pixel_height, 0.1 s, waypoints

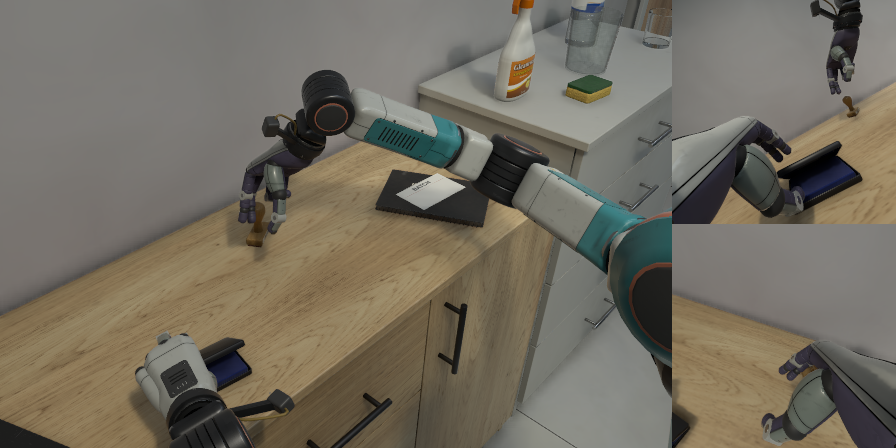R -120 563 834, -15 89 -43, -64 24 73, 58, tips 16 12 122, 24 85 123, 6 85 123, -8 31 78, -18 32 70. L -193 633 586, -15 77 62, 52 60 -61, 44, tips 15 -16 122, 24 -75 123, 6 -74 123, -9 -31 78, -19 -32 70. Camera 689, 0 57 82, 100 0 0

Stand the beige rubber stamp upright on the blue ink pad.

R261198134502501511501t499498500i500499500m500498500r500499499l500500500 L191368057504496509491t500493500i500504500m500504500r500500499l501501499
